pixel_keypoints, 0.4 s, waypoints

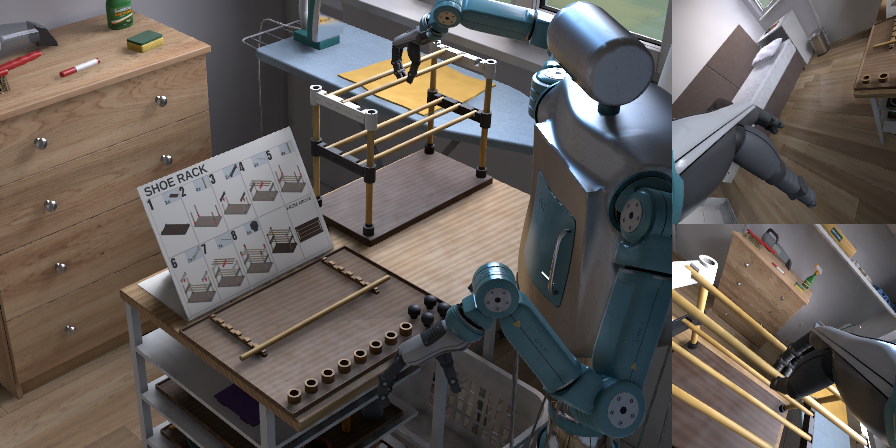R 166 -350 2553, -3 86 50, -67 -39 63, 7, tips 14 35 124, 24 56 126, 6 57 125. L 135 267 1727, 0 85 52, 98 -9 15, 96, tips 15 12 123, 21 -106 124, 4 -106 125. Base. Camera 1362, 0 -85 -52

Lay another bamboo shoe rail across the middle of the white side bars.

R571208500571282501565278499t502512496i499493497m500494497 L586657500 B500500500
